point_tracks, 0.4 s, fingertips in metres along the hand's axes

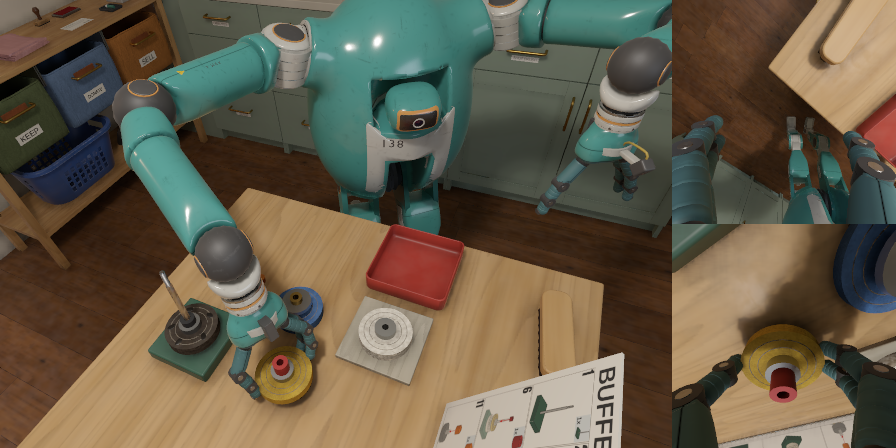R -86 225 706, 24 80 55, 75 -52 42, 81, tips 0 -52 145, 12 45 146, -12 48 146. L 421 -45 762, 8 71 70, -97 21 -10, 126, tips 0 75 145, 12 -74 147, -12 -74 147. Base. Camera 690, -8 -70 -71
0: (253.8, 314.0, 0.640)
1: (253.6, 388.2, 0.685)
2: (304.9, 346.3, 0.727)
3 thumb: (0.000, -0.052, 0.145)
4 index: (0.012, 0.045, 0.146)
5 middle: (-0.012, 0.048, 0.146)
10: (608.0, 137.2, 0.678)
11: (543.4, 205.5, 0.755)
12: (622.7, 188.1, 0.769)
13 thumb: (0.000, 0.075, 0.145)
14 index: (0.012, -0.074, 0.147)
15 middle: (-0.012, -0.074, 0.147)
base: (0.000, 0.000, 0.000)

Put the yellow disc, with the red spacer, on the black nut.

0: (253.8, 314.9, 0.643)
1: (257.5, 385.5, 0.691)
2: (301.2, 350.1, 0.727)
3 thumb: (0.000, -0.046, 0.145)
4 index: (0.012, 0.040, 0.146)
5 middle: (-0.012, 0.042, 0.146)
10: (608.0, 137.2, 0.678)
11: (543.4, 205.4, 0.755)
12: (622.7, 188.1, 0.769)
